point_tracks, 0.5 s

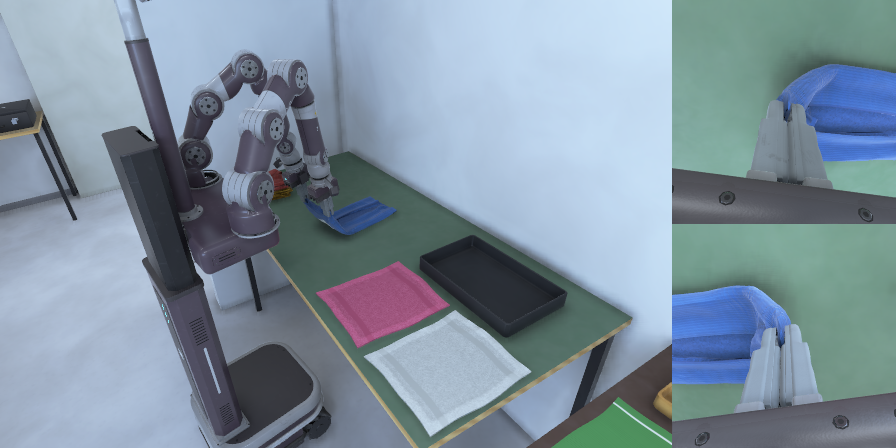R -26 -43 1457, 16 76 62, -76 50 -42, 5. L -114 -97 1558, 24 79 56, 75 -52 42, 4. Base. Camera 1629, -7 -85 -52
0: (321.0, 181.8, 1.382)
1: (330.1, 208.8, 1.463)
2: (324.5, 212.4, 1.452)
10: (294.3, 168.4, 1.491)
11: (306.5, 195.1, 1.563)
12: (301.4, 198.3, 1.553)
base: (0.000, 0.000, 0.000)

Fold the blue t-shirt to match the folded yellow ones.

0: (329.7, 170.9, 1.387)
1: (338.7, 197.6, 1.469)
2: (333.5, 201.1, 1.459)
10: (301.9, 157.9, 1.497)
11: (314.4, 184.5, 1.569)
12: (309.8, 187.6, 1.560)
